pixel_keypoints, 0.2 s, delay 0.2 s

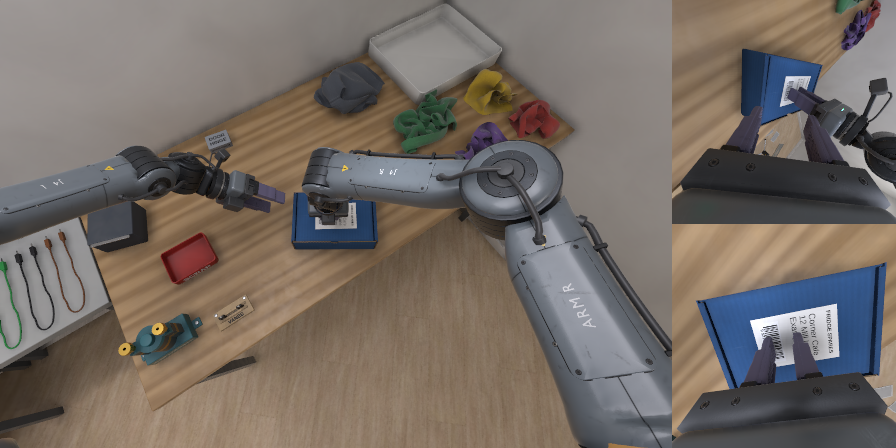R -18 -26 797, 0 19 98, 100 -1 0, 27. L -158 -55 726, 75 23 62, 67 -27 -69, 60. Base. Head 0 69. Camera 825, 0 -36 -93

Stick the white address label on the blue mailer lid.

R491470514484486512501486512 L389443501 B500500500
